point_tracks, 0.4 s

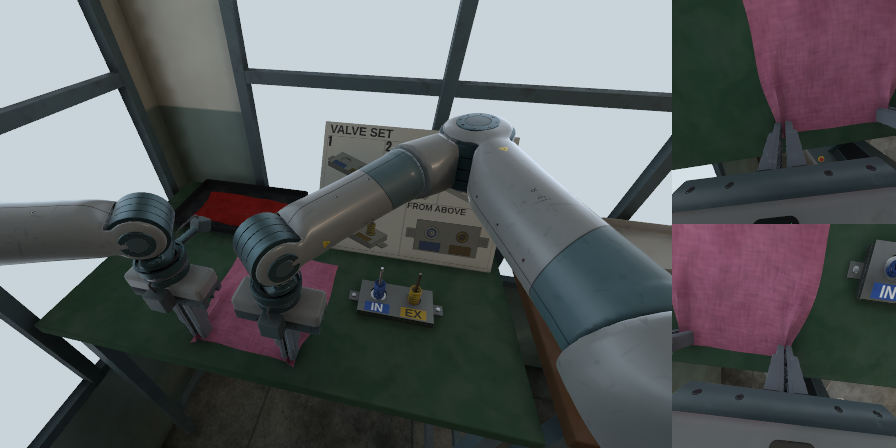R -82 225 527, -1 76 66, 97 15 -16, 3. L -256 198 558, 0 76 65, 97 15 -18, 7. Base. Head -13 41. Camera 531, 0 -76 -65
0: (281.5, 311.4, 0.448)
1: (283.0, 347.4, 0.528)
2: (295.0, 350.2, 0.525)
10: (177.9, 288.8, 0.480)
11: (206.5, 329.0, 0.556)
12: (193.7, 326.0, 0.561)
base: (0.000, 0.000, 0.000)
head: (-0.228, 0.708)

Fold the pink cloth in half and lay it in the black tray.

0: (278.4, 269.5, 0.414)
1: (280.2, 314.7, 0.495)
2: (294.2, 317.7, 0.491)
10: (170.2, 248.3, 0.447)
11: (200.6, 296.8, 0.523)
12: (189.3, 294.3, 0.527)
